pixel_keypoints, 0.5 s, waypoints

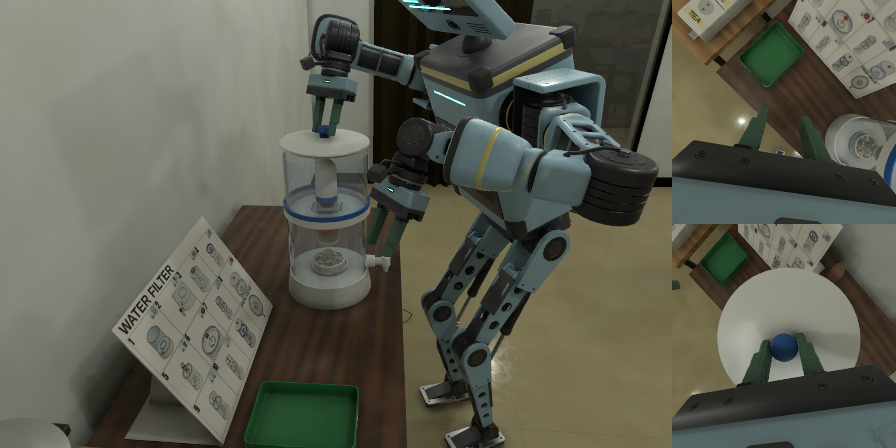R -28 -226 1125, -19 96 18, -81 -26 52, 35. L 84 38 898, -33 91 26, -46 -40 79, 44. Base. Camera 761, -3 -89 -46

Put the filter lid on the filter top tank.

R496291507495369511480366506 L566441500
